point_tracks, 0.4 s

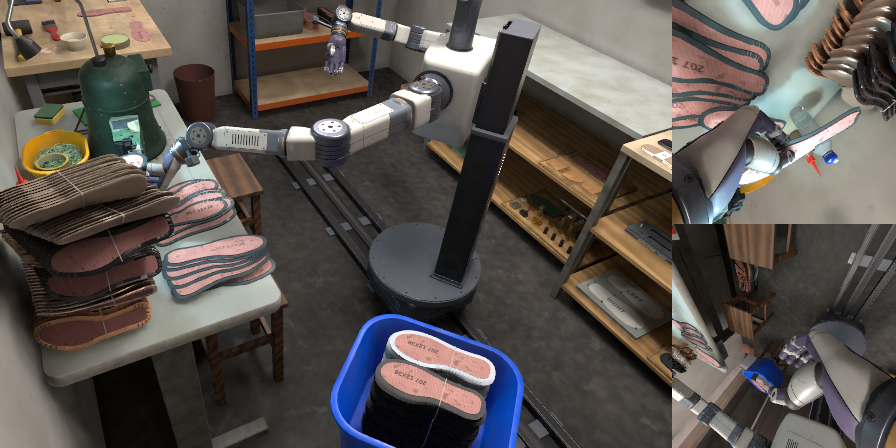R -21 -598 1910, -4 63 -77, -20 75 63, 47, tips 16 15 124, 21 77 125, 4 77 126, -12 78 122, -28 80 109. L -528 -115 1303, -98 6 -20, 6 -83 -55, 0, tips 15 -36 124, 22 -50 126, 4 -51 124, -13 -47 121, -27 -49 109. Base. Camera 1706, 6 -76 -65
0: (330.8, 50.0, 2.003)
1: (331.0, 53.4, 1.889)
2: (327.5, 70.5, 1.931)
3: (0.016, 0.015, 0.124)
4: (0.021, 0.077, 0.125)
5: (0.004, 0.077, 0.126)
6: (-0.012, 0.078, 0.122)
7: (-0.028, 0.080, 0.109)
10: (176.0, 175.7, 1.327)
11: (126.1, 174.1, 1.297)
12: (127.4, 181.1, 1.308)
13: (0.015, -0.036, 0.124)
14: (0.022, -0.050, 0.126)
15: (0.004, -0.051, 0.124)
16: (-0.013, -0.047, 0.121)
17: (-0.027, -0.049, 0.109)
base: (0.000, 0.000, 0.000)

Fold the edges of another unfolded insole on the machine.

0: (330.8, 49.9, 2.003)
1: (331.0, 53.4, 1.889)
2: (327.5, 70.5, 1.931)
3: (0.015, 0.015, 0.124)
10: (165.9, 172.5, 1.334)
11: (115.7, 174.0, 1.295)
12: (117.2, 180.9, 1.306)
13: (0.016, -0.048, 0.120)
14: (0.020, -0.042, 0.122)
15: (0.004, -0.052, 0.124)
16: (-0.012, -0.044, 0.120)
17: (-0.028, -0.049, 0.109)
